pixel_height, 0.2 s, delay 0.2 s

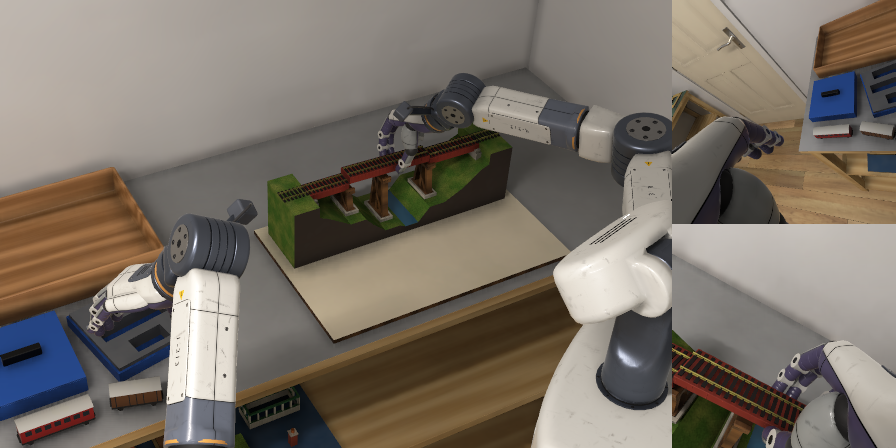R 138 1231 1657, -21 98 -5, -46 -5 89, 30, tips 15 25 124, 24 69 125, 6 70 125, -10 43 56, -22 42 51. L -204 1004 981, 0 100 0, 88 0 -47, 96, tips 15 12 123, 21 -106 124, 4 -106 125, -13 -107 122, -28 -104 102. Base. Camera 1373, 2 64 77, 100 -3 0

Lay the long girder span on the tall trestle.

R393161135501500498485t503528491i498485496m500487495r500499500l501500500 L151332369 B500500500
